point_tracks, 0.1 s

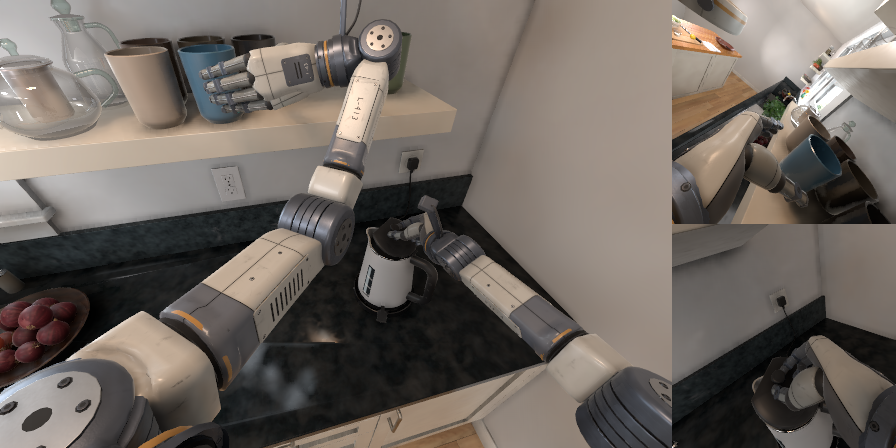R 148 15 667, -61 13 78, 62 -52 58, 8, tips 15 30 124, 15 63 125, 7 44 70, -10 41 63, -21 39 56. L -152 -246 437, -74 -24 63, 65 -51 56, 96, tips 15 12 123, 21 -106 124, 4 -106 125, -13 -107 122, -28 -104 102. Camera 707, 0 -75 -66
0: (440.2, 222.7, 0.573)
1: (392.6, 232.3, 0.658)
2: (398.3, 226.1, 0.675)
3: (0.015, 0.030, 0.124)
4: (0.015, 0.063, 0.125)
5: (0.007, 0.044, 0.070)
6: (-0.010, 0.041, 0.063)
7: (-0.021, 0.039, 0.056)
10: (287.1, 60.3, 0.361)
11: (269.0, 64.1, 0.470)
12: (207.6, 77.9, 0.404)
13: (0.015, 0.012, 0.123)
14: (0.021, -0.106, 0.124)
15: (0.004, -0.106, 0.125)
16: (-0.013, -0.107, 0.122)
17: (-0.028, -0.104, 0.102)

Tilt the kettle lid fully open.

0: (449.8, 228.0, 0.564)
1: (397.6, 230.0, 0.644)
2: (402.9, 224.1, 0.659)
3: (0.015, 0.032, 0.124)
4: (0.015, 0.060, 0.124)
5: (0.007, 0.044, 0.071)
7: (-0.021, 0.039, 0.057)
10: (287.1, 60.3, 0.361)
11: (269.0, 64.0, 0.470)
12: (207.5, 77.9, 0.404)
